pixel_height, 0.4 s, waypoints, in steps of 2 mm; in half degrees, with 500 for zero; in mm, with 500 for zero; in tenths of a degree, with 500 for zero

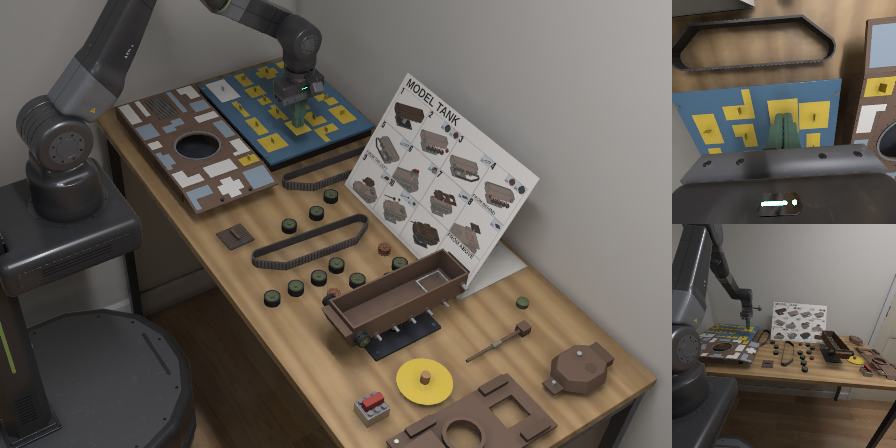R -24 1203 1652, 0 100 0, -83 0 -56, 1. Base. Camera 2102, 4 68 73, 100 -5 0

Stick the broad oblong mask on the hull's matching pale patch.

R232115455500500500499 B500500500
